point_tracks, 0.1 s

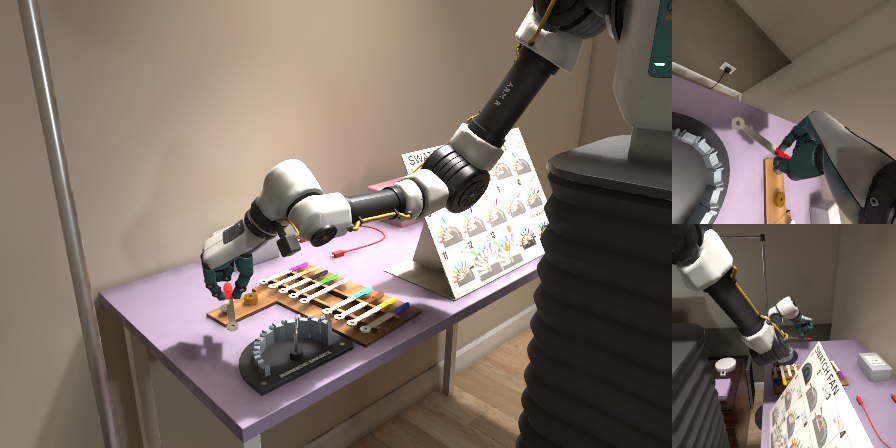R -180 116 922, -8 78 62, -98 7 -20, 1, tips 15 36 125, 16 59 126, 6 44 71, -10 40 63, -22 39 57. Base. Camera 508, -1 -94 -34
0: (224.6, 237.0, 0.848)
1: (234.3, 291.4, 0.924)
2: (221.7, 292.5, 0.920)
3: (0.015, 0.036, 0.125)
4: (0.016, 0.059, 0.126)
5: (0.006, 0.044, 0.071)
6: (-0.010, 0.040, 0.063)
7: (-0.022, 0.039, 0.057)
base: (0.000, 0.000, 0.000)

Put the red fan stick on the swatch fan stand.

0: (218.3, 238.2, 0.829)
1: (221.3, 296.0, 0.901)
2: (209.5, 298.9, 0.891)
3: (0.015, 0.040, 0.124)
4: (0.017, 0.056, 0.125)
6: (-0.010, 0.040, 0.064)
7: (-0.021, 0.039, 0.057)
